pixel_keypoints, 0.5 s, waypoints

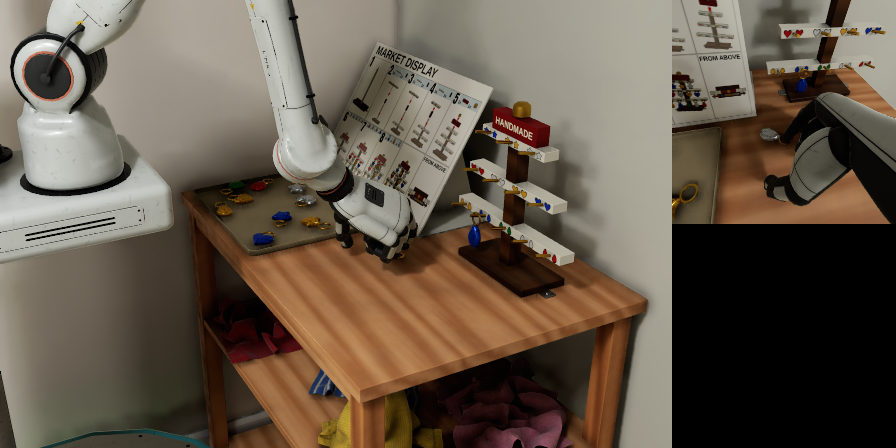R 68 35 1575, -7 58 81, 99 12 0, 44, tips 21 20 176, 21 110 175, 9 62 105, -14 57 94, -30 55 84. Camera 726, -1 -91 -42

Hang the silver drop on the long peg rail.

R561437532545511520569509521t502514479i502489482m500500500r500501499l500500500
